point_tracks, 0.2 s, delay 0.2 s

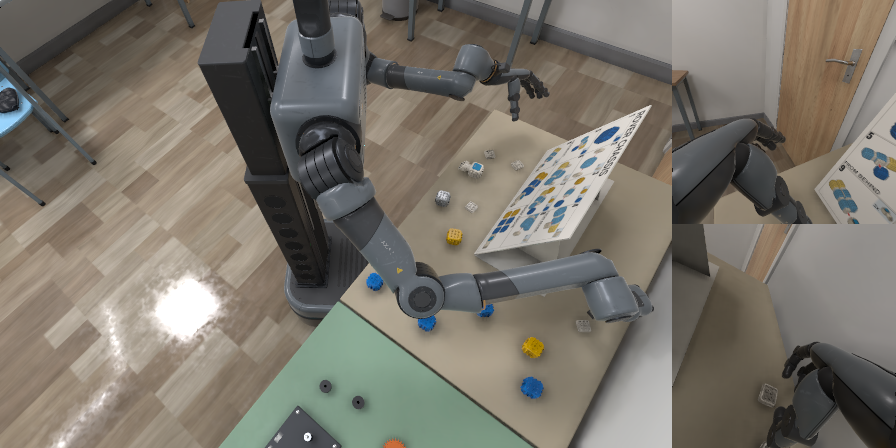R 630 194 936, 12 49 86, 96 -29 3, 24, tips 17 18 108, 26 74 109, 6 44 75, -13 40 66. L 533 -330 1126, 52 78 35, -75 61 -25, 96, tips 17 13 122, 29 -106 123, 6 -107 125, -18 -107 121. Base. Camera 1003, -11 -49 -86
0: (635.8, 289.2, 0.833)
1: (599.9, 310.3, 0.936)
2: (617.9, 304.7, 0.937)
3: (0.017, 0.018, 0.108)
4: (0.026, 0.074, 0.109)
5: (0.006, 0.044, 0.075)
6: (-0.013, 0.040, 0.066)
10: (511.6, 64.1, 1.084)
11: (514.3, 115.2, 1.112)
12: (540.8, 92.6, 1.141)
13: (0.017, 0.013, 0.122)
14: (0.029, -0.106, 0.123)
15: (0.006, -0.107, 0.125)
16: (-0.018, -0.107, 0.121)
base: (0.000, 0.000, 0.000)

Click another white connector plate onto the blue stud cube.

0: (629.0, 290.1, 0.856)
1: (595.1, 310.8, 0.958)
2: (612.8, 305.0, 0.960)
3: (0.018, 0.018, 0.107)
4: (0.027, 0.074, 0.109)
